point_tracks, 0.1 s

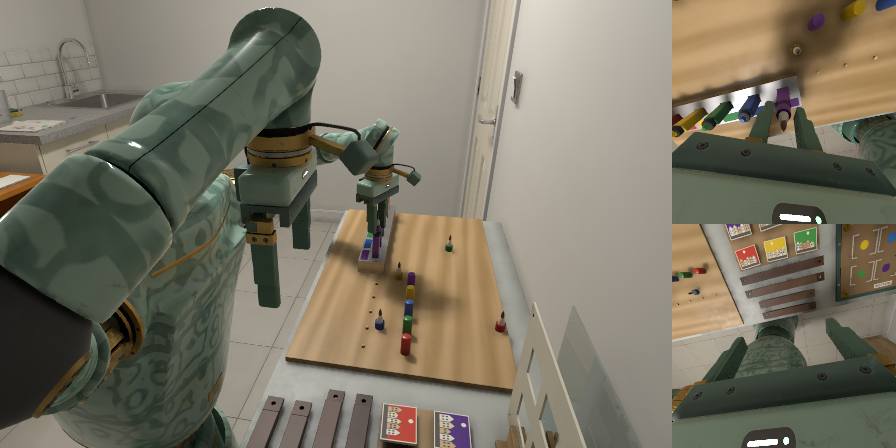R -54 44 483, 0 90 43, -19 43 -88, 110. L 98 3 1052, 1 90 43, -63 34 -70, 30. Base. Camera 590, -1 -90 -43
0: (279.8, 158.3, 0.431)
1: (301.5, 236.3, 0.540)
2: (266.6, 296.8, 0.425)
10: (377.5, 177.1, 1.000)
11: (369.9, 227.9, 1.034)
12: (381.5, 220.8, 1.069)
base: (0.000, 0.000, 0.000)

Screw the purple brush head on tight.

0: (279.8, 158.4, 0.431)
1: (301.6, 236.4, 0.540)
2: (266.7, 297.0, 0.425)
10: (377.5, 176.8, 1.000)
11: (374.8, 228.5, 1.029)
12: (377.1, 219.7, 1.073)
